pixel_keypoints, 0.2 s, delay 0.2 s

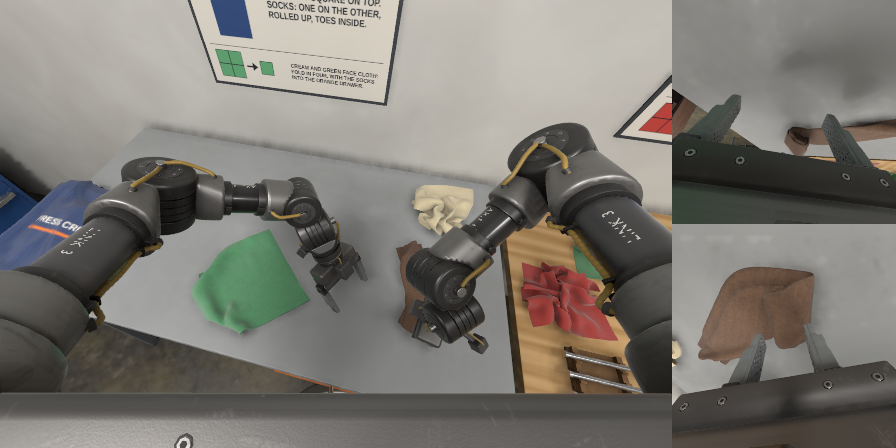R 203 220 666, 4 34 94, -41 86 -30, 47. L 34 172 718, 38 77 51, 66 -61 43, 100. Base. Head 0 54. Camera 1561, 0 -58 -81

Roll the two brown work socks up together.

R600635499590619499581659499 L495549498528575498498625499 B500500500
